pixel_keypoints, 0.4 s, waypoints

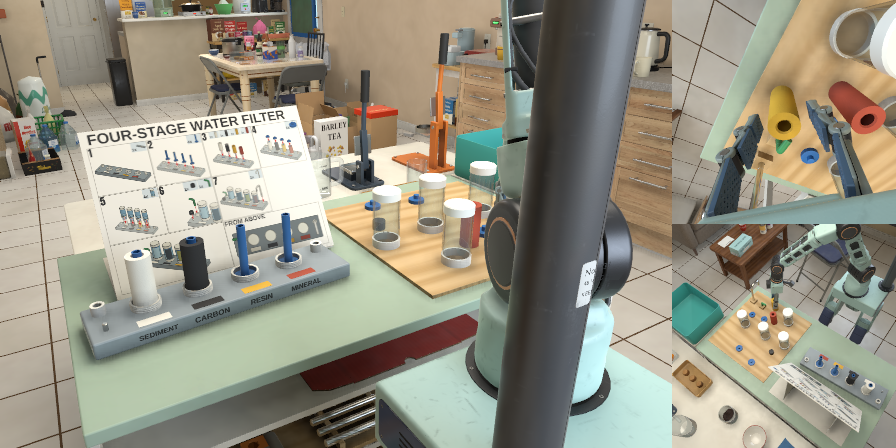R 348 -15 1018, 6 85 52, -96 -9 26, 62. Base. Camera 483, -2 -92 -39

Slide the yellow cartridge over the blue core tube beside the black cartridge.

R691399500697487505671485495 B500500500
